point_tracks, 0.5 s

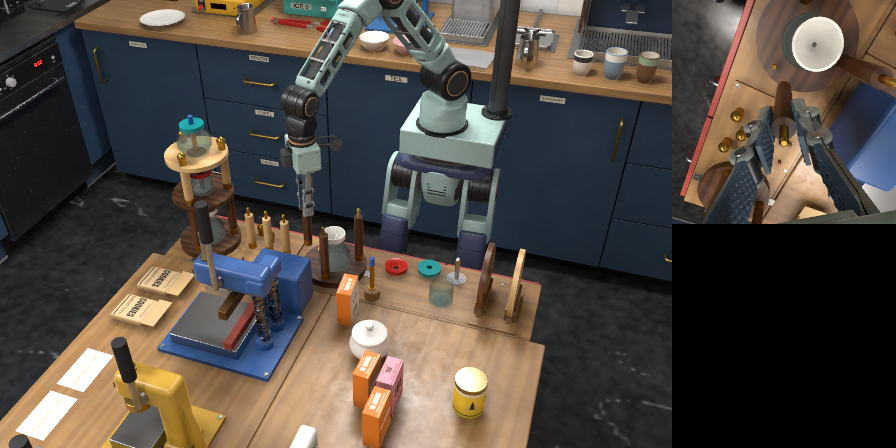R -74 -47 1725, 2 80 60, 34 56 -76, 20. Base. Camera 1172, -3 -80 -60
0: (302.5, 162.8, 1.653)
1: (302.5, 199.8, 1.740)
2: (307.5, 208.4, 1.710)
base: (0.000, 0.000, 0.000)

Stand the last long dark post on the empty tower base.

0: (313.3, 164.6, 1.676)
1: (311.1, 202.9, 1.756)
2: (320.4, 207.5, 1.739)
